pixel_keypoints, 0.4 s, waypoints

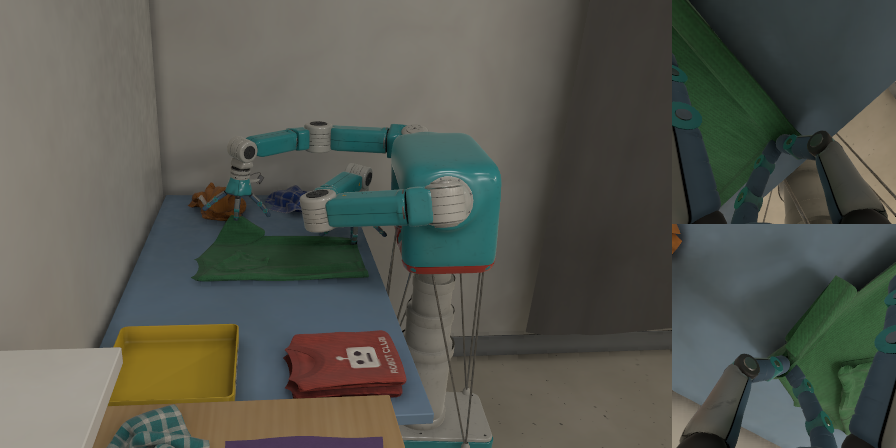R -310 -26 1855, -14 92 37, 9 38 -92, 0, tips 0 -3 120, 97 0 107, 0 10 124, -98 0 106. L 53 44 1860, -6 87 49, -8 -50 86, 0, tips 0 0 119, 99 0 106, 0 -11 125, -98 0 106. Base. Camera 786, 4 -92 -38

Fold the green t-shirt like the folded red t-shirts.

R403429477400482478399486478t500508495i501500499m500494498r500500500 L520469490515516494516521494t500495496i501500498m500508496r501500500 B500500500
